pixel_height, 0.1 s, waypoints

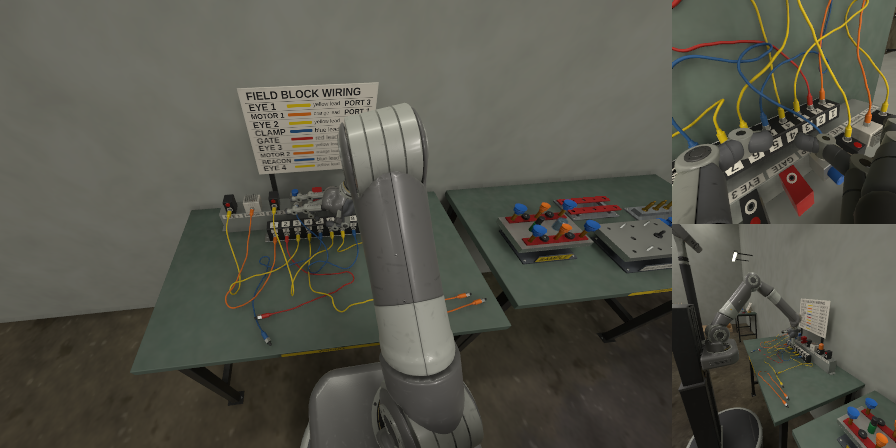R -51 667 629, -48 87 10, -86 -49 12, 24, tips 0 -25 158, 30 124 157, 0 22 160, -30 125 157. Base. Head -8 47. Camera 815, 0 73 68, 100 0 0

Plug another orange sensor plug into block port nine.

R351233136497530489501t500500500i500500500m500501500r500500501 B500500500 E501501
